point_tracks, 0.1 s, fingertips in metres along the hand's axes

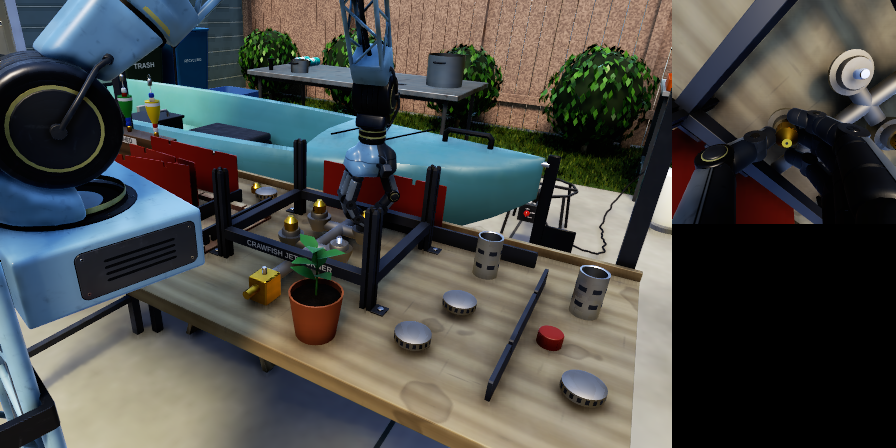R 73 -22 1122, -3 90 43, -97 7 -22, 23, tips 0 -21 174, 30 12 174, 0 25 178, -30 12 174. Base. Camera 544, 3 -91 -42
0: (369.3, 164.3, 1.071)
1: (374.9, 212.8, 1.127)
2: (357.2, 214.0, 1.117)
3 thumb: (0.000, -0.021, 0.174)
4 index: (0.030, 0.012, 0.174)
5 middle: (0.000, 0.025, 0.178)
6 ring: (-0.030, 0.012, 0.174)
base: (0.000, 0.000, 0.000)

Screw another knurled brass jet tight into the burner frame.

0: (369.6, 164.2, 1.069)
1: (372.4, 214.1, 1.118)
2: (360.6, 212.7, 1.123)
3 thumb: (0.000, -0.003, 0.166)
4 index: (0.030, 0.010, 0.174)
5 middle: (0.000, 0.006, 0.172)
6 ring: (-0.030, 0.009, 0.174)
